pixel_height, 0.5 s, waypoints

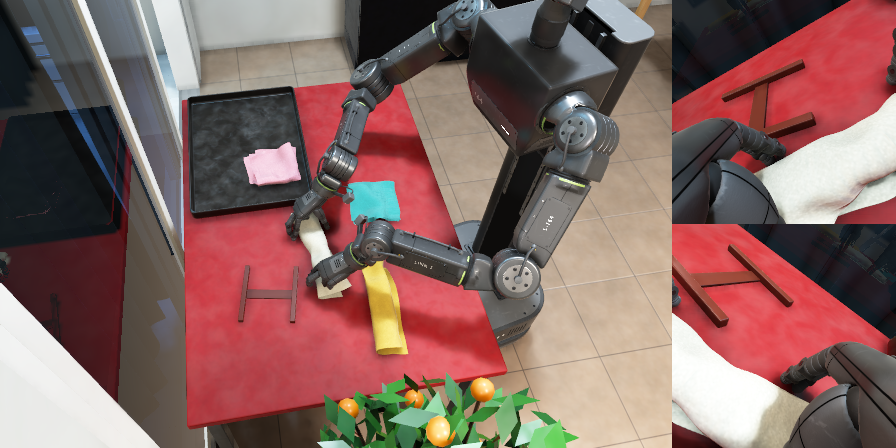R -58 1147 818, 7 98 -19, -94 0 -33, 80, tips 12 -7 104, 20 85 106, 5 86 105, -8 34 55, -18 33 50. L -8 1146 685, -7 98 20, 94 0 33, 81, tips 12 10 103, 20 -89 104, 6 -89 105, -8 -34 56, -18 -33 50. Base. Camera 1161, 1 81 59, 100 -1 0

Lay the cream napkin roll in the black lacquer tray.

R309230014500500500491t500505500i500497500m500495500r500500500l500500500 L328275015500500500496t500494501i500505501m500505500r500500499l500500500 B500500500
